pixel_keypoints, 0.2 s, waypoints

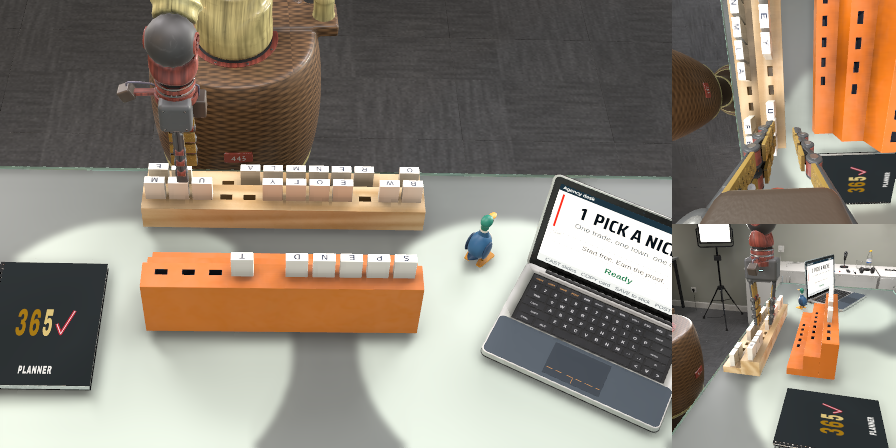R -262 -102 1921, -4 64 77, 2 77 -64, 28. Camera 1590, 4 -64 -77

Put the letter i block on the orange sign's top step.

R337339517343397516341427517
